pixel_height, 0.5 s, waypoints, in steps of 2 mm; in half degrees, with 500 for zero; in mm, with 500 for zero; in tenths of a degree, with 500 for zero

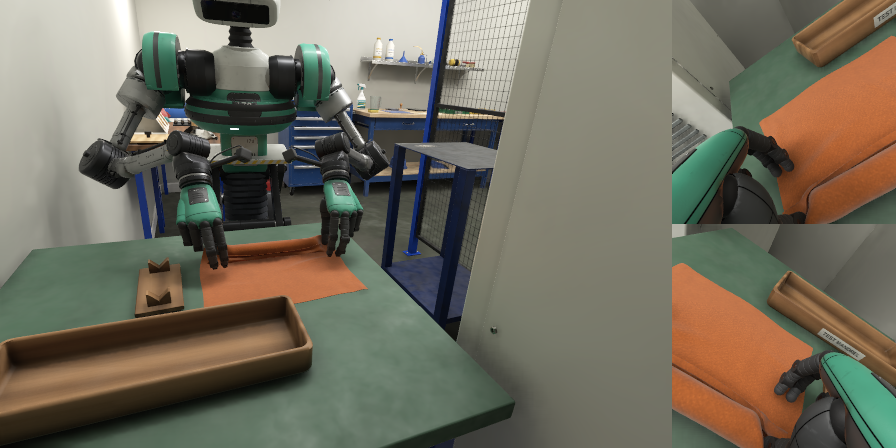R -212 330 638, 11 99 2, 34 -2 -94, 44, tips 15 17 125, 24 76 126, 6 76 125, -10 41 62, -22 40 56. L 4 332 713, -9 99 -7, -34 4 94, 44, tips 15 -17 124, 24 -75 126, 6 -78 126, -10 -41 62, -21 -39 58. Base. Camera 1215, 2 37 93, 100 -5 0

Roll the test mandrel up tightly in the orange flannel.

R215236464500500500504t500497500i500503500m500502500r500500504l500500503 L329226463498500499504t500503500i499496499m500499500r500500503l500500502 B500500500
